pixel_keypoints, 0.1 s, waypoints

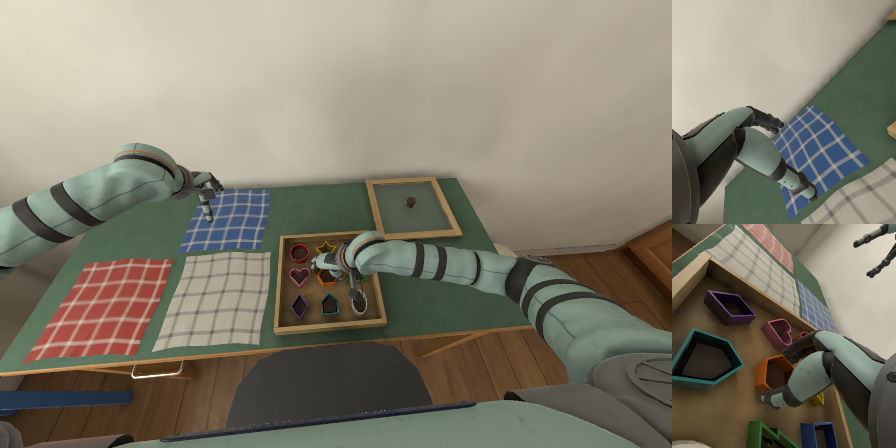R -24 139 629, -1 59 81, -91 -34 23, 45, tips 13 9 105, 18 67 105, 3 67 105. L -294 -52 561, 0 59 81, 9 80 -59, 81, tips 13 10 103, 18 -89 104, 3 -90 105. Base. Head -5 50. Camera 1422, 1 -59 -81

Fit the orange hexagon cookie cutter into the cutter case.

R489544504498581506482570501t501514499i500492499m500494499 L354407500374491500383444500 B500500500 E497497
